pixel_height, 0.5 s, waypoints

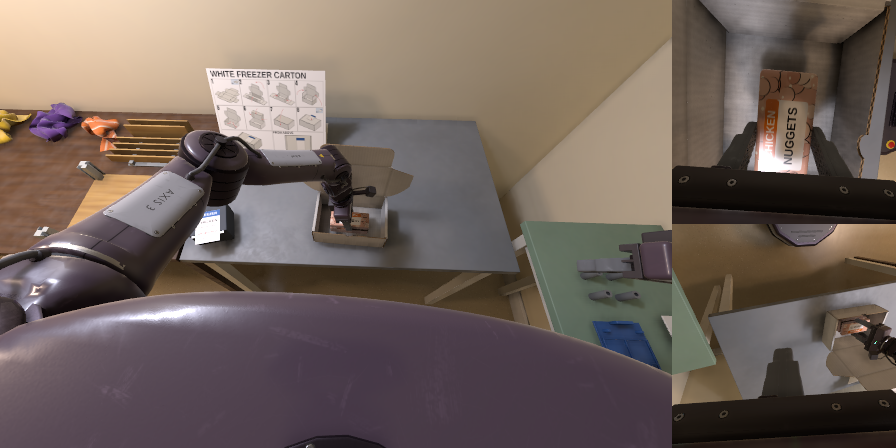R 432 421 132, -23 93 27, -97 -25 3, 0. L 43 752 402, 21 98 -2, -10 0 -100, 57. Base. Camera 809, 0 89 45, 100 0 0

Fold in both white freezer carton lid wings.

R587265388500499500501 L348218055500499500521 B500500500
